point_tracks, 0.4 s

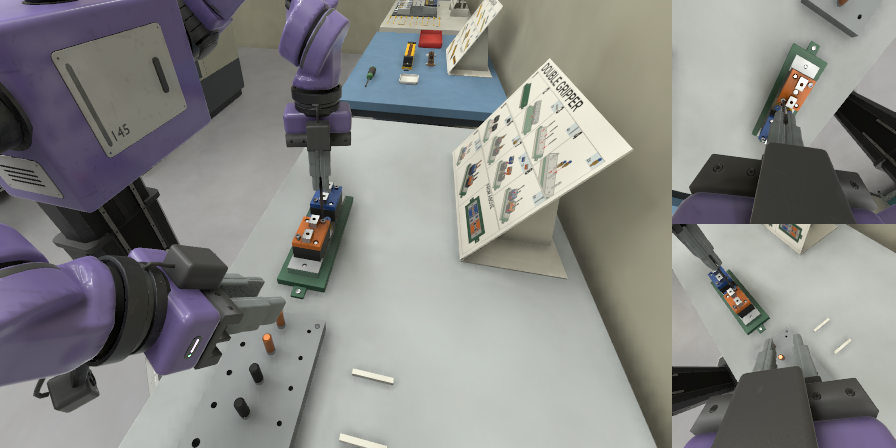R -81 81 331, 49 17 86, 72 47 -50, 26. L -26 -74 525, 1 76 65, -100 4 -3, 4. Base. Camera 471, 0 -73 -68
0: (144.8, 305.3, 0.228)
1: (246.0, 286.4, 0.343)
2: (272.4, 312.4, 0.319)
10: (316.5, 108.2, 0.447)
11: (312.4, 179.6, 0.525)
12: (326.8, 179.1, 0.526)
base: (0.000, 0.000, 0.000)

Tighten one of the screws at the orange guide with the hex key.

0: (144.2, 305.4, 0.228)
1: (245.8, 286.4, 0.342)
2: (272.1, 312.4, 0.319)
10: (313.6, 108.6, 0.446)
11: (317.5, 182.3, 0.518)
12: (322.8, 176.1, 0.532)
